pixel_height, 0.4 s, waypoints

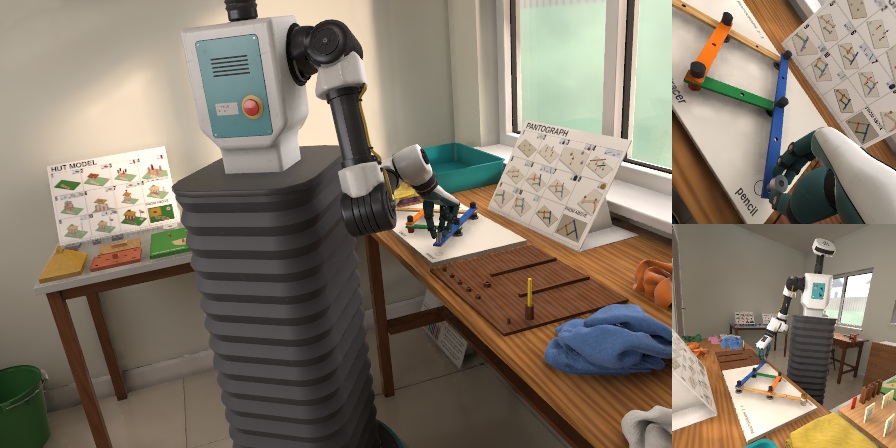R 203 558 1405, -8 99 -14, 80 15 59, 11, tips 15 33 124, 24 59 125, 6 59 125, -10 43 55, -22 42 50. Base. Camera 634, -4 34 94, 99 12 0

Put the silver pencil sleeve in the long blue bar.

R437233074516500490489t501514496i498493498m500493497r500500500l501499501
